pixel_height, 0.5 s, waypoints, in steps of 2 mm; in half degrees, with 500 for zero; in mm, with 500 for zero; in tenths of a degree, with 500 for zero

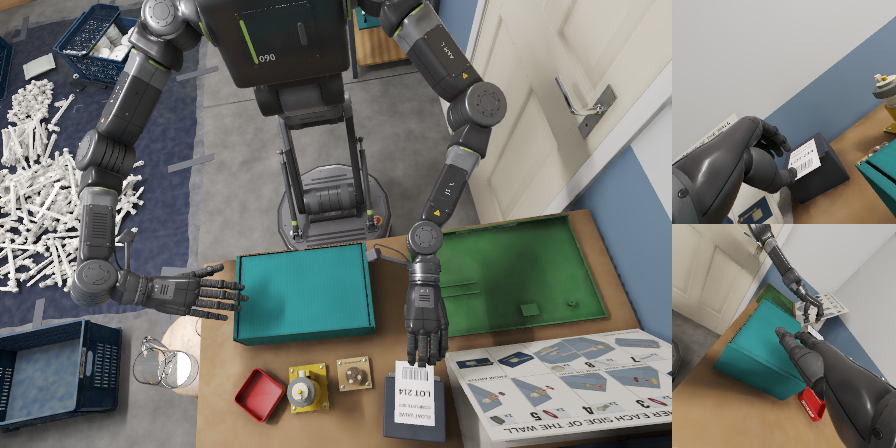R -373 796 207, 22 97 0, 97 -22 -3, 32, tips 66 97 78, 26 140 100, 4 148 107, -16 137 105, -37 116 93. L 64 805 87, -5 74 -67, 6 67 74, 24, tips 15 -27 125, 21 -67 126, 4 -66 125, -12 -67 121, -27 -69 109. Base. Camera 1776, -10 90 42, 99 11 0

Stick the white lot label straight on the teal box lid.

R208297490500500500498t489506497i501503497m500505495r499507493l498507492 L413354478500500501500t500500500i500500500m500500500r500500500l500500500 B500500500
